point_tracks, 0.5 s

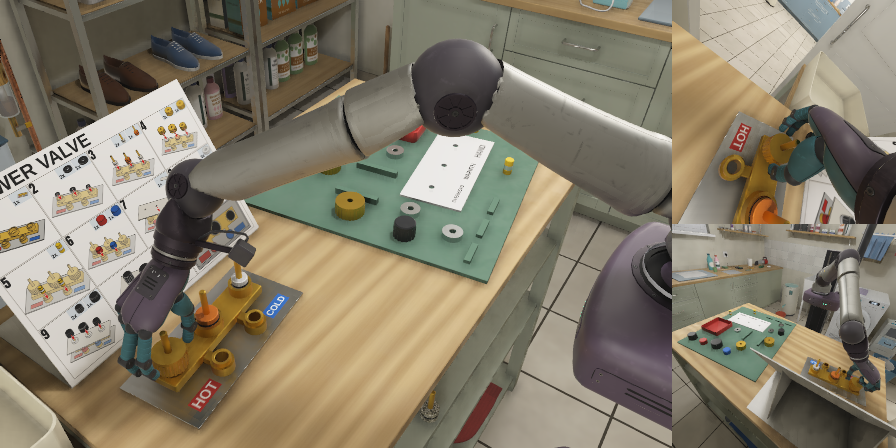R -232 177 815, 1 76 65, -58 53 -62, 55, tips 15 12 124, 24 81 125, 6 82 125, -10 40 66, -21 39 59. Base. Camera 1577, 0 -77 -64
0: (149.0, 291.5, 0.737)
1: (187.2, 333.3, 0.838)
2: (146.3, 369.3, 0.792)
3: (0.015, 0.012, 0.124)
4: (0.024, 0.081, 0.125)
5: (0.006, 0.082, 0.125)
6: (-0.010, 0.040, 0.066)
7: (-0.021, 0.039, 0.059)
base: (0.000, 0.000, 0.000)

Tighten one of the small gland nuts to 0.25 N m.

0: (149.8, 288.6, 0.739)
1: (177.6, 328.1, 0.845)
2: (157.2, 371.1, 0.788)
6: (-0.010, 0.040, 0.065)
